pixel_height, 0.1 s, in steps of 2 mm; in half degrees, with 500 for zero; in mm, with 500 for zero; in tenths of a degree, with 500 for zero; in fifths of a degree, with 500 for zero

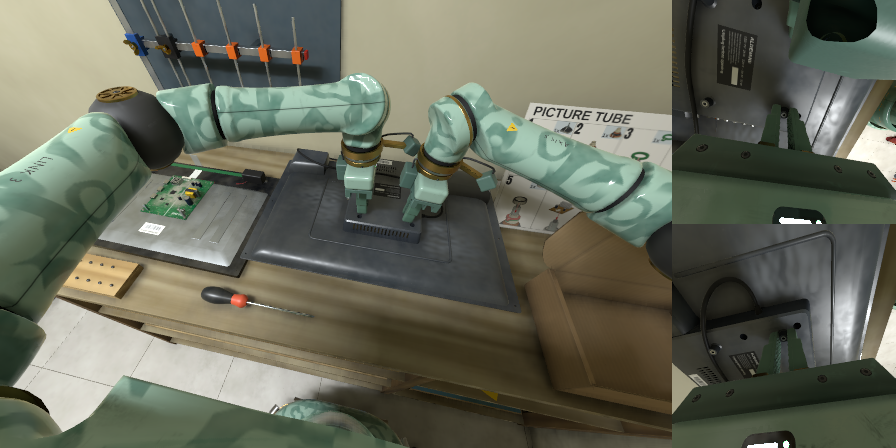R 152 395 328, -11 99 1, -20 -1 -98, 11. L 56 390 348, 9 100 -3, -19 -1 -98, 11. Base. Head 11 53. Camera 1262, 0 80 60, 100 0 0

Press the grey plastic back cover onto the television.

R407212434500500499489 L361203437500500499489 B500520499
